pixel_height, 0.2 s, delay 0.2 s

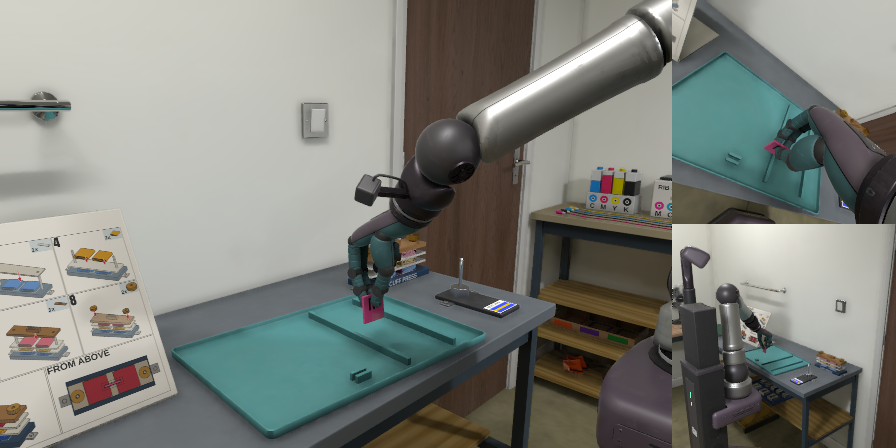R 51 253 696, 1 100 0, -61 0 79, 0, tips 15 40 124, 24 54 125, 6 54 125, -10 43 56, -22 42 51. Base. Camera 355, 0 21 98, 100 0 0

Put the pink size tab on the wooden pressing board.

R362249143502498498501t502514495i498493497m500493496r500500500l500500500 B500500500
